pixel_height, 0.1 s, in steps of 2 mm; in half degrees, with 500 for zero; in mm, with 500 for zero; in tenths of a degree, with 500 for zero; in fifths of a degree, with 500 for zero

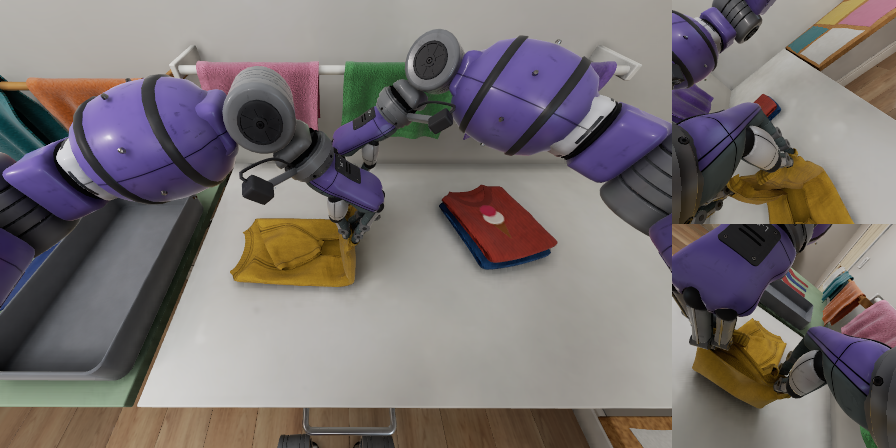R 32 322 359, 0 100 -1, -100 0 1, 0, tips 15 37 125, 21 51 126, 2 50 125, -13 47 122. L 27 320 234, 0 100 0, -100 0 0, 0, tips 14 -39 125, 21 -51 126, 2 -50 124, -12 -47 122. Base. Head 0 52. Camera 1288, 0 78 62, 100 0 0

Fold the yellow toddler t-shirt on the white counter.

R344179485500500500500t506542478i497475487m504489494 L343231485500500500500t507459477i497525488m503510494r500500500 B500500500 E500500
